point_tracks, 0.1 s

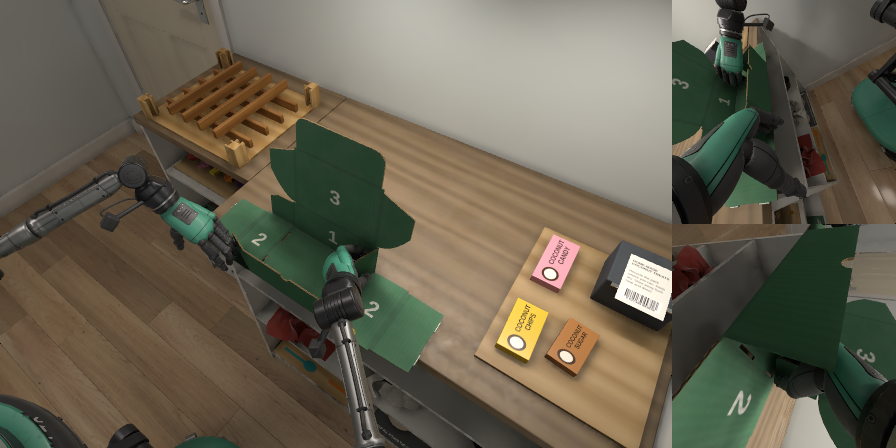R 54 103 854, 64 5 77, -66 -48 58, 0, tips 15 37 124, 21 51 124, 5 51 124, -12 53 121, -28 52 109. L -287 67 889, 0 62 79, -91 -32 25, 96, tips 15 12 123, 21 -105 125, 4 -106 126, -13 -106 122, -27 -103 103. Base. Camera 1610, -5 -63 -78
0: (322.5, 275.9, 0.762)
1: (364.4, 275.7, 0.849)
2: (357.6, 270.3, 0.860)
3: (0.015, 0.037, 0.124)
4: (0.021, 0.051, 0.124)
5: (0.005, 0.051, 0.124)
6: (-0.012, 0.053, 0.121)
7: (-0.028, 0.052, 0.109)
10: (185.9, 219.3, 0.795)
11: (179.4, 245.1, 0.904)
12: (224.4, 263.5, 0.875)
13: (0.015, 0.012, 0.123)
14: (0.021, -0.105, 0.125)
15: (0.004, -0.106, 0.126)
16: (-0.013, -0.106, 0.122)
17: (-0.027, -0.103, 0.103)
base: (0.000, 0.000, 0.000)

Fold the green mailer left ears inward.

0: (323.9, 279.3, 0.771)
1: (365.3, 279.0, 0.858)
2: (358.6, 273.7, 0.869)
3: (0.016, 0.049, 0.121)
4: (0.021, 0.049, 0.123)
5: (0.005, 0.050, 0.123)
6: (-0.012, 0.054, 0.121)
7: (-0.027, 0.051, 0.109)
10: (201.2, 209.7, 0.809)
11: (193.4, 235.8, 0.919)
12: (237.5, 254.5, 0.889)
14: (0.021, -0.106, 0.124)
15: (0.004, -0.106, 0.125)
17: (-0.028, -0.105, 0.102)
